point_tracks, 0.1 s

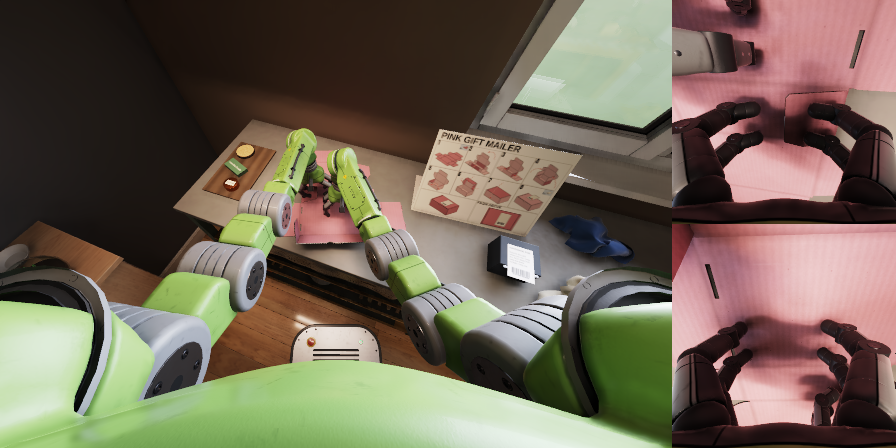R 19 -53 873, 0 49 87, -100 2 -2, 80, tips 19 -48 146, 18 49 146, -18 49 146, -18 -48 146. L -74 -127 912, 13 49 86, -99 9 10, 46, tips 18 31 131, 18 -31 131, -18 -31 131, -18 31 131. Base. Head 0 60. Camera 746, 0 -50 -87
0: (340.5, 190.1, 0.769)
1: (352.6, 209.0, 0.874)
2: (326.9, 209.6, 0.873)
3: (0.019, -0.048, 0.146)
4: (0.018, 0.049, 0.146)
5: (-0.018, 0.049, 0.146)
6: (-0.018, -0.048, 0.146)
10: (310.1, 171.5, 0.809)
11: (308.9, 192.7, 0.916)
12: (324.8, 191.1, 0.909)
13: (0.018, 0.031, 0.131)
14: (0.018, -0.031, 0.131)
15: (-0.018, -0.031, 0.131)
16: (-0.018, 0.031, 0.131)
base: (0.000, 0.000, 0.000)
head: (0.002, 1.049)

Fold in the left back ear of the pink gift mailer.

0: (340.5, 194.2, 0.788)
1: (353.1, 212.5, 0.892)
2: (326.6, 213.2, 0.890)
4: (0.018, 0.054, 0.148)
5: (-0.018, 0.048, 0.147)
6: (-0.018, -0.035, 0.148)
10: (299.4, 167.0, 0.795)
11: (296.8, 188.9, 0.899)
12: (313.0, 188.2, 0.897)
14: (0.018, -0.031, 0.130)
